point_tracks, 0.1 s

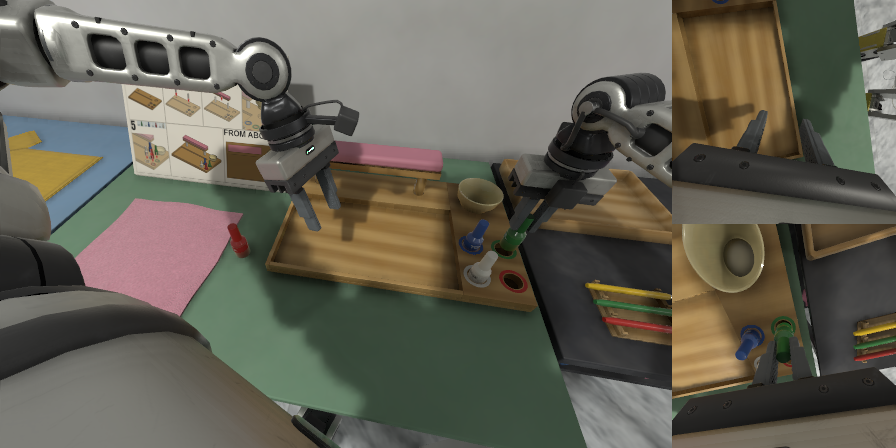R 331 -2 474, 0 68 74, 98 15 -14, 17. L -20 -19 431, 31 77 56, -54 63 -56, 46. Base. Head 31 48. Camera 1233, 0 -67 -74
0: (566.8, 165.1, 0.386)
1: (512.2, 220.4, 0.477)
2: (534.9, 223.6, 0.472)
10: (292.5, 140.5, 0.363)
11: (310.0, 224.1, 0.412)
12: (333.5, 199.1, 0.449)
base: (0.000, 0.000, 0.000)
head: (0.544, 0.834)

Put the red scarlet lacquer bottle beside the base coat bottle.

0: (566.8, 165.3, 0.385)
1: (517.4, 221.4, 0.475)
2: (529.8, 223.1, 0.472)
10: (256.2, 141.6, 0.369)
11: (278.2, 222.9, 0.422)
12: (301.1, 197.5, 0.461)
